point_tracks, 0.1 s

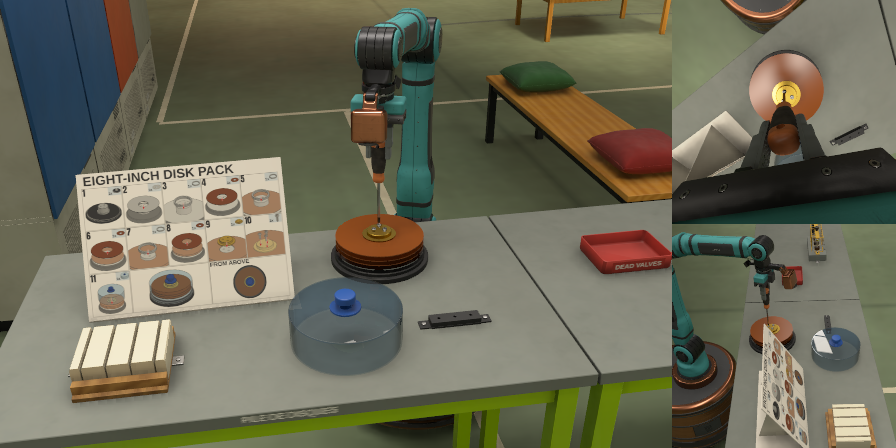R 92 -155 1477, 3 89 46, 97 8 -21, 31. Base. Camera 814, -3 -88 -47
0: (377.6, 97.3, 1.422)
1: (366.0, 150.6, 1.483)
2: (389.3, 152.0, 1.472)
base: (0.000, 0.000, 0.000)

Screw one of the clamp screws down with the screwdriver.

0: (377.5, 97.2, 1.422)
1: (369.1, 152.9, 1.470)
2: (386.3, 149.5, 1.484)
